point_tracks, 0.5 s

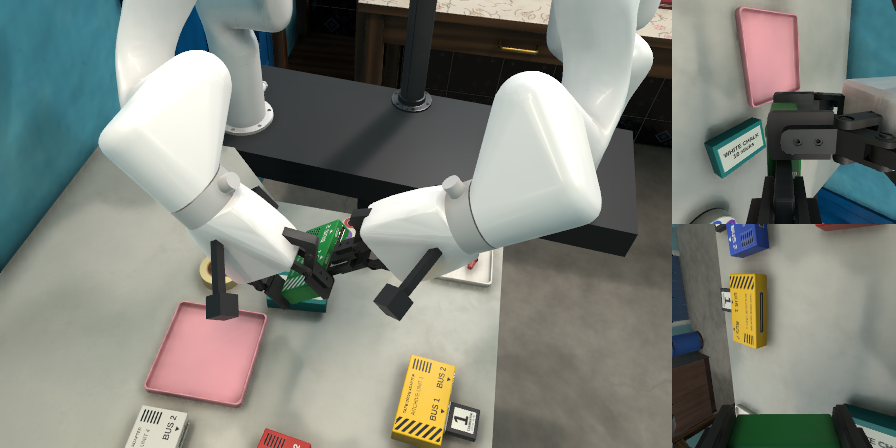R -45 75 712, 61 65 46, -75 27 61, 59. L 22 36 703, -75 27 60, -60 -65 -46, 10. Camera 719, 0 -67 -75
0: (229.7, 220.4, 0.657)
1: (321.6, 277.2, 0.688)
2: (275.5, 290.8, 0.737)
10: (438.4, 226.7, 0.631)
11: (345.6, 245.3, 0.696)
12: (360.0, 260.8, 0.710)

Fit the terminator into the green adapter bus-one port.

0: (227.8, 220.2, 0.658)
1: (316.5, 277.9, 0.693)
2: (276.1, 289.9, 0.735)
10: (440.9, 226.7, 0.628)
11: (344.8, 242.5, 0.691)
12: (364.4, 263.5, 0.710)
